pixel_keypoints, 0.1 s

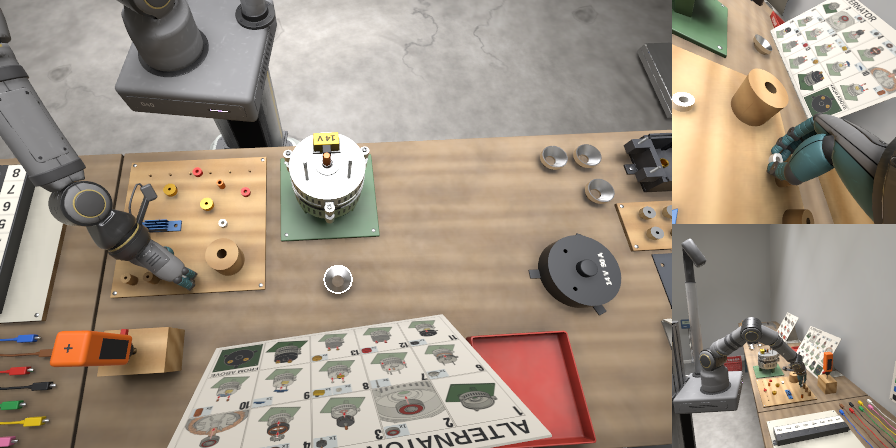R -284 94 667, -1 35 94, 74 63 -23, 9, tips 13 26 104, 20 48 106, 5 49 105. Base. Camera 674, 1 -35 -94

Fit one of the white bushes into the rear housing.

R321548501347568499354578502t500506499i499496499m500497499 B500500500
